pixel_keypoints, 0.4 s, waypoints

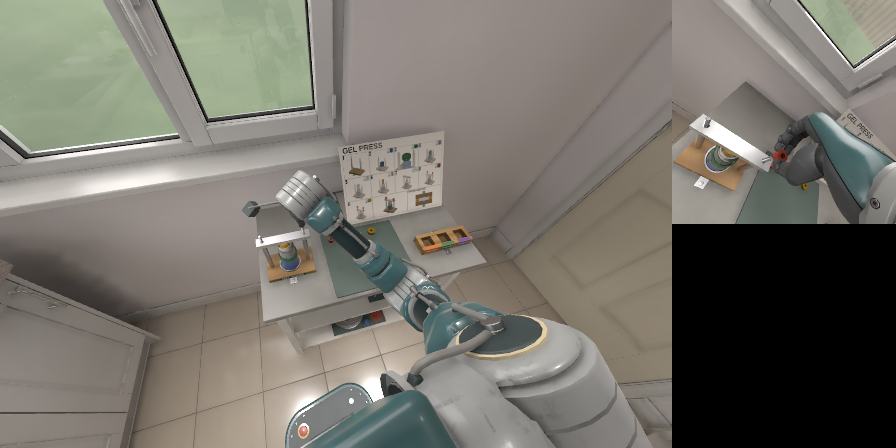R -99 -11 655, 4 61 79, -25 -76 60, 11, tips 16 34 124, 24 58 125, 6 61 125, -10 43 56, -22 42 51. Base. Head -26 51. Camera 736, 0 -63 -78

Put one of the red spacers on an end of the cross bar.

R456448506465498510463490500t500513496i499497499m500491496r500499500l500500500 B500500500 E500500
